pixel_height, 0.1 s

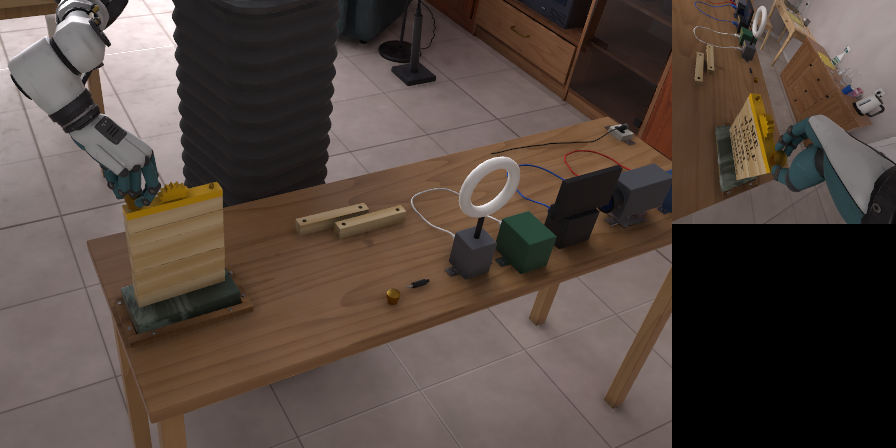R -262 697 892, -1 100 1, 97 1 -24, 19, tips 15 29 124, 25 63 126, 6 64 125, -10 40 65, -21 39 58. Base. Camera 968, 5 63 77, 100 -8 0

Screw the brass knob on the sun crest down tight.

R130192271499535499484t502515496i498491497m500494497r500500497l501500497 B500500500
